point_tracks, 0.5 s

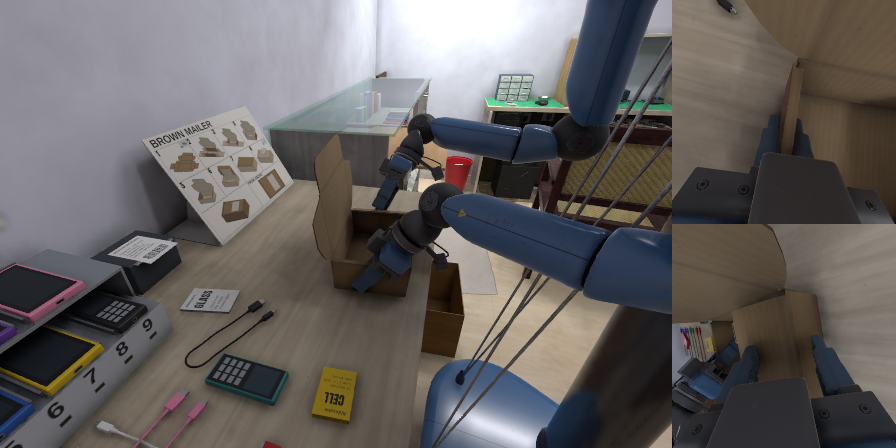R 110 -43 780, -48 88 -3, 20 14 97, 63. L 51 115 630, -55 65 52, 23 -49 84, 13. Base. Camera 1266, -3 -86 -51
0: (402.1, 163.8, 0.783)
1: (378.1, 202.3, 0.740)
2: (380.1, 208.7, 0.820)
10: (399.7, 243.2, 0.567)
11: (361.8, 274.8, 0.644)
12: (359.2, 285.3, 0.616)
base: (0.000, 0.000, 0.000)

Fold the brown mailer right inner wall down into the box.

0: (404.7, 164.9, 0.743)
1: (376.3, 209.1, 0.743)
2: (378.8, 205.5, 0.808)
10: (400.1, 245.2, 0.569)
11: (361.1, 277.3, 0.642)
12: (359.1, 285.6, 0.620)
